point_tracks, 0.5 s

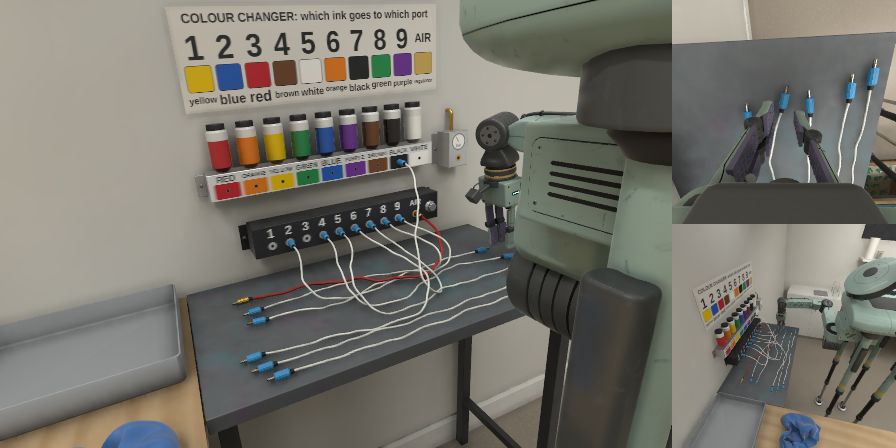R 382 33 900, 20 91 37, 35 29 -89, 25. Base. Camera 416, -8 -94 -33
0: (500.1, 187.9, 0.855)
1: (495.5, 234.3, 0.920)
2: (509.9, 240.7, 0.879)
base: (0.000, 0.000, 0.000)

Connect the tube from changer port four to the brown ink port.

0: (498.5, 196.6, 0.869)
1: (497.3, 242.5, 0.928)
2: (506.6, 248.5, 0.893)
